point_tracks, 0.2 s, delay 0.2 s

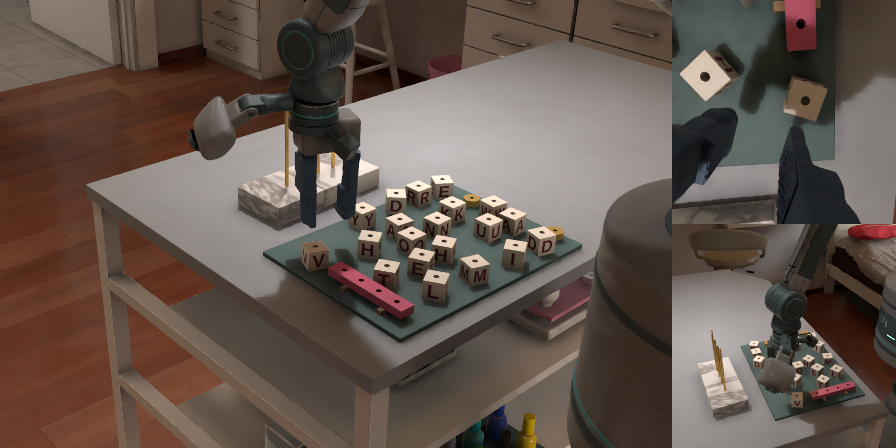R -32 -12 1317, -2 88 47, -94 15 -32, 37. Base. Camera 679, 2 -88 -47
0: (313.4, 135.1, 1.260)
1: (331.3, 211.4, 1.326)
2: (292.8, 217.2, 1.308)
base: (0.000, 0.000, 0.000)

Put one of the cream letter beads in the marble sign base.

0: (305.9, 150.4, 1.231)
1: (324.5, 227.6, 1.297)
2: (285.1, 233.8, 1.279)
